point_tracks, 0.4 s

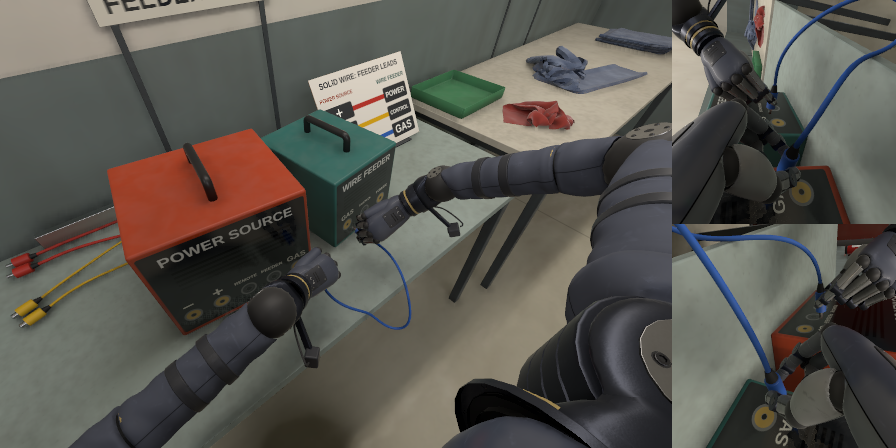R 67 21 771, -45 15 88, -67 60 -44, 4, tips 18 33 124, 18 60 125, 6 45 63, -10 43 56, -22 42 51. L -47 108 682, -24 8 97, -85 47 -25, 4, tips 15 -34 124, 15 -61 125, 7 -45 63, -10 -43 56, -22 -42 51. Base. Head -31 46. Camera 661, 0 -70 -72
0: (392.9, 224.8, 0.666)
1: (365.7, 228.7, 0.777)
2: (359.5, 234.8, 0.766)
3: (0.018, 0.033, 0.124)
4: (0.018, 0.060, 0.125)
5: (0.006, 0.045, 0.063)
6: (-0.010, 0.043, 0.056)
7: (-0.022, 0.042, 0.051)
10: (325.3, 278.8, 0.566)
11: (308.5, 276.4, 0.679)
12: (318.1, 270.7, 0.685)
13: (0.015, -0.034, 0.124)
14: (0.015, -0.061, 0.125)
15: (0.007, -0.045, 0.063)
16: (-0.010, -0.043, 0.056)
17: (-0.022, -0.042, 0.051)
base: (0.000, 0.000, 0.000)
head: (-0.549, 0.798)

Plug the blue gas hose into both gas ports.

0: (391.4, 224.2, 0.674)
1: (364.2, 228.8, 0.784)
2: (359.0, 233.7, 0.775)
3: (0.021, 0.060, 0.112)
4: (0.021, 0.034, 0.113)
6: (-0.010, 0.044, 0.055)
7: (-0.021, 0.041, 0.051)
10: (323.3, 279.2, 0.573)
11: (307.8, 276.3, 0.687)
12: (315.8, 271.6, 0.692)
13: (0.018, -0.062, 0.112)
14: (0.020, -0.034, 0.113)
16: (-0.010, -0.043, 0.055)
